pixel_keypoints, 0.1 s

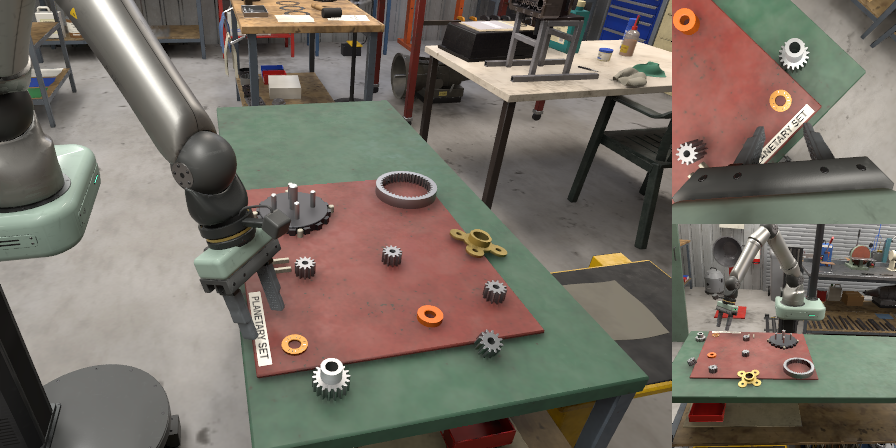R -101 125 689, 26 89 38, -46 46 -76, 54. Camera 525, 4 -84 -54

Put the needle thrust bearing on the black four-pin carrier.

R402522494
